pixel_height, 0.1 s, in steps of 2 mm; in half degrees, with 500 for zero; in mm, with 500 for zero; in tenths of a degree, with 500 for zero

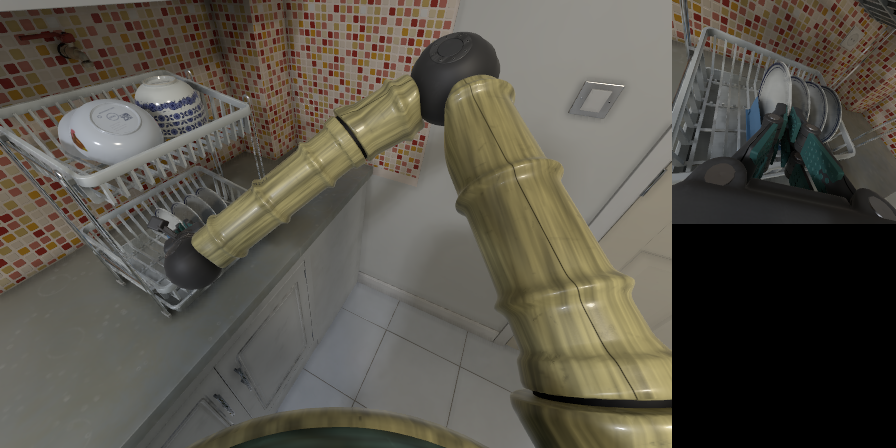R -350 450 473, -50 41 76, 77 -20 61, 5. Base. Camera 1495, 0 67 74, 100 0 0

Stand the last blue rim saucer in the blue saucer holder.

R187233518500500500495 B500500500
